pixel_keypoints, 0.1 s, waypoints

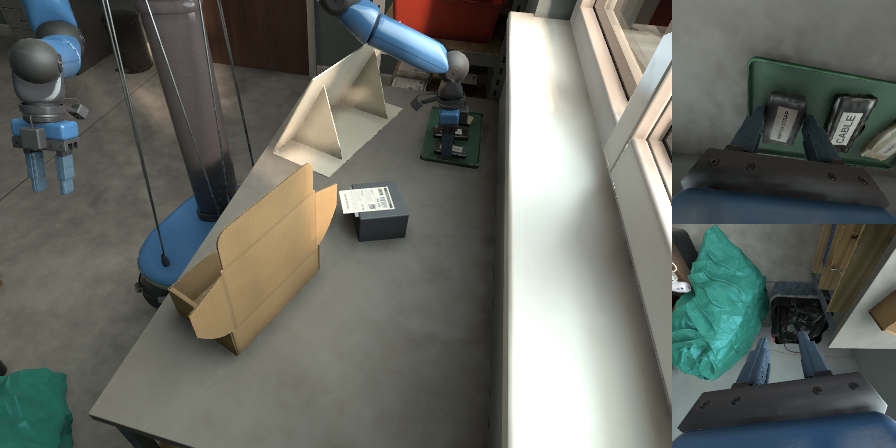R -539 -73 841, -9 94 34, 100 9 1, 40. L 311 -218 1224, 12 73 68, 28 -68 68, 54. Base. Camera 738, 0 -71 -71

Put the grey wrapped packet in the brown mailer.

R210346499203439499234444500 L615303462614355463611375467 B500500500
